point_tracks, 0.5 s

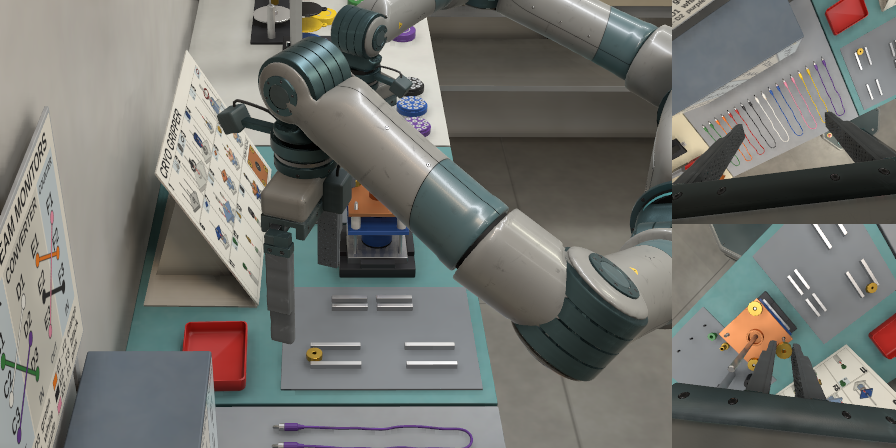R 34 -81 1851, -1 82 57, -75 38 -55, 24. L -32 74 1222, -1 82 58, 34 -54 77, 128. Base. Camera 1979, 1 -82 -58
0: (356.7, 110.5, 1.783)
1: (365.2, 169.5, 1.864)
2: (345.6, 178.9, 1.839)
10: (305.0, 199.7, 1.153)
11: (329.0, 252.6, 1.279)
12: (280.3, 332.5, 1.165)
base: (0.000, 0.000, 0.000)

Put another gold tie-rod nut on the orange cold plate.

0: (356.9, 126.6, 1.799)
1: (362.9, 185.6, 1.877)
2: (348.3, 192.8, 1.859)
10: (305.3, 199.2, 1.153)
11: (329.2, 252.3, 1.280)
12: (280.5, 332.1, 1.166)
